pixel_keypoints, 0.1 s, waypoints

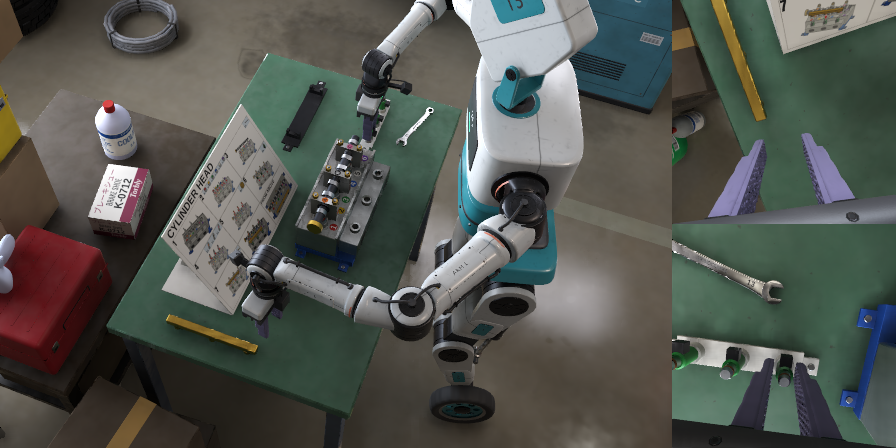R 93 -258 2201, -4 56 83, -35 77 -54, 26. L -147 222 1768, -4 55 83, 50 -71 49, 45. Base. Camera 2517, 4 -56 -83

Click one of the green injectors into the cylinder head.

R535317500534357497530365503 L432608500442629500426662500 B500500500
